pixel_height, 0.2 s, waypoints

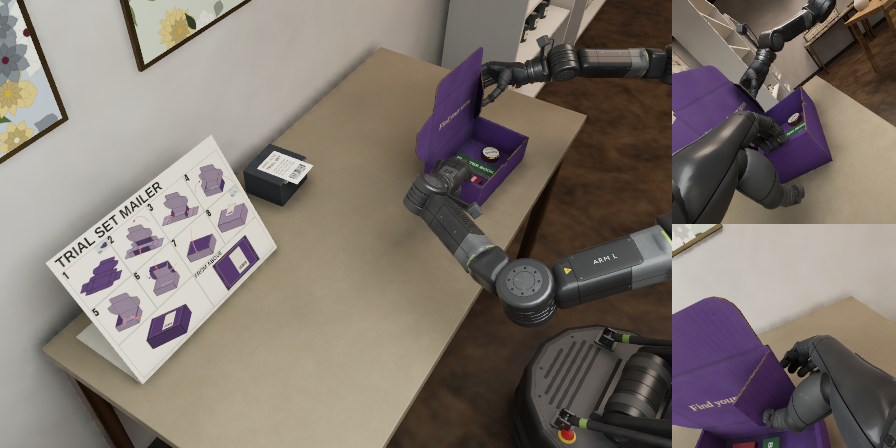R 351 934 1340, -72 50 -48, -55 0 84, 58, tips 15 9 125, 21 82 125, 4 82 125, -12 83 121, -27 85 109. L 285 1016 1071, 23 89 39, -47 45 -76, 60, tips 15 -9 124, 21 -84 126, 4 -85 125, -13 -85 122, -27 -87 109. Base. Camera 1089, 0 73 69, 100 0 0

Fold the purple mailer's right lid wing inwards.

R473093154500500500498t502501500i500498500m500498500r500498500l500498500 L457193062496500501485t500500500i500500500m500510500r500500500l500500500
